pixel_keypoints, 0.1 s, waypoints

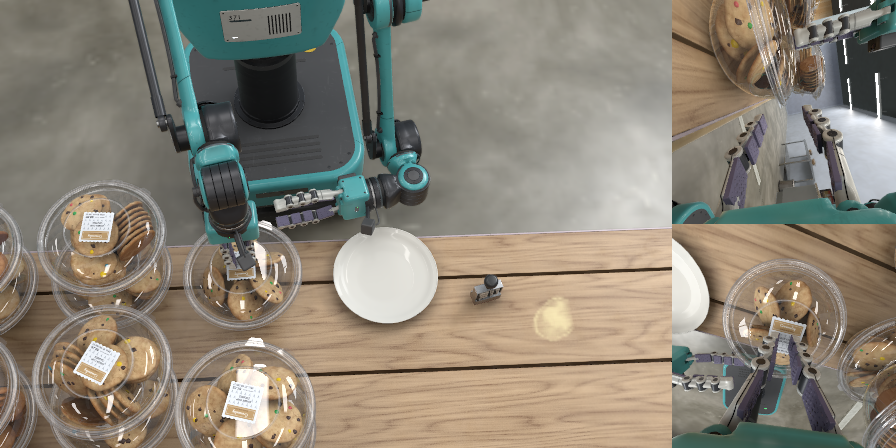R -171 61 1427, -1 46 89, -99 12 -7, 16. L -98 -21 1540, -97 22 -12, 0 -47 -89, 56. Camera 1435, 0 -47 -89

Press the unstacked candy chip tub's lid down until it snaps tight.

R387455460421502464368513461 L529436474468436466470475481
